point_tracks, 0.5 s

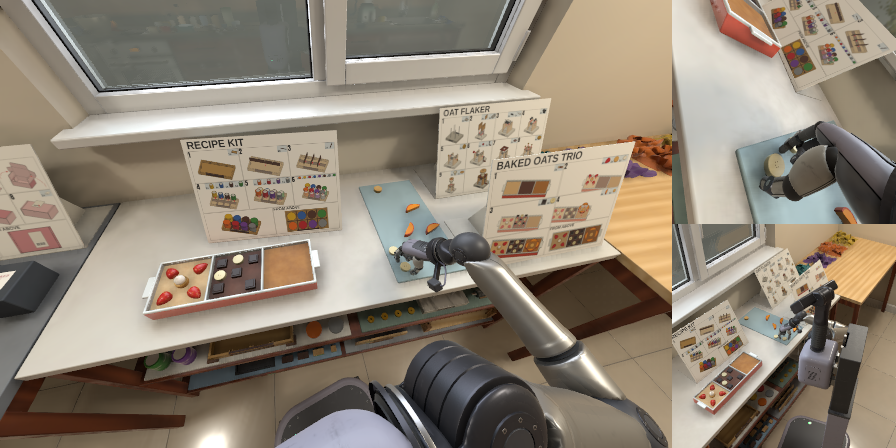R 193 116 623, 0 65 76, -64 -58 50, 23, tips 12 15 105, 13 65 106, 5 36 63, -8 34 56. Base. Head -26 49. Camera 569, 0 -65 -76
0: (416.4, 238.6, 0.532)
1: (410.8, 269.9, 0.612)
2: (398.4, 259.4, 0.634)
3: (0.012, 0.015, 0.105)
4: (0.013, 0.065, 0.106)
5: (0.005, 0.036, 0.063)
6: (-0.008, 0.034, 0.056)
base: (0.000, 0.000, 0.000)
head: (-0.446, 0.857)

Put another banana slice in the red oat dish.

0: (416.5, 238.7, 0.532)
1: (409.6, 268.9, 0.614)
2: (400.4, 261.0, 0.631)
3: (0.012, 0.023, 0.105)
4: (0.013, 0.056, 0.106)
5: (0.005, 0.036, 0.062)
6: (-0.008, 0.034, 0.055)
